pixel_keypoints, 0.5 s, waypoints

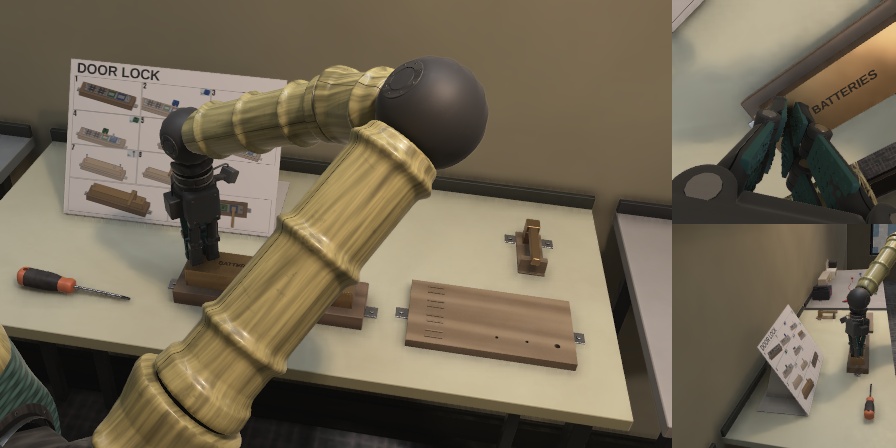R -230 45 1264, -3 78 63, 50 56 -66, 7. Base. Camera 910, 5 -79 -62

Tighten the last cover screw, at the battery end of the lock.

R359459495371534498359553490 B500500500
